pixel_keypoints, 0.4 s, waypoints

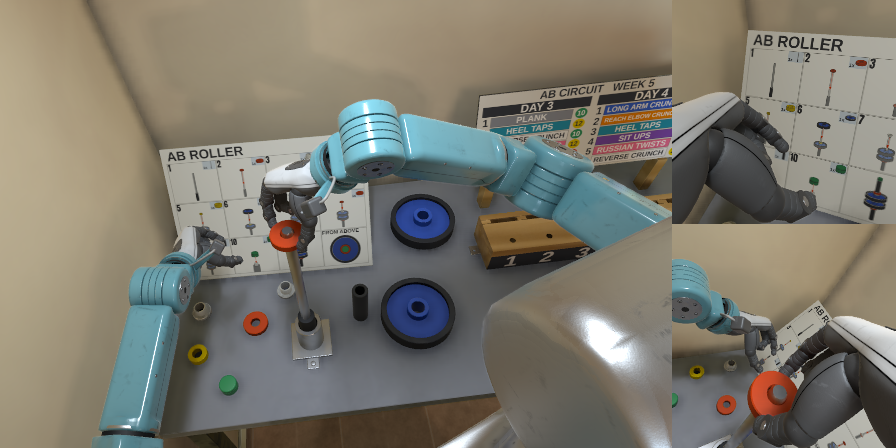R -72 11 667, -12 76 64, -73 -50 46, 30, tips 14 15 124, 15 75 125, 6 45 62. L -205 47 868, 52 13 84, 65 58 -50, 31, tips 15 -15 124, 15 -79 125, 6 -44 74. Base. Camera 1683, -5 -63 -78

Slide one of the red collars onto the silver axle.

R479411579460529531445511520t501519496i502481496m500500501 L378563616428595592418565597t500501500i500500500m500500500
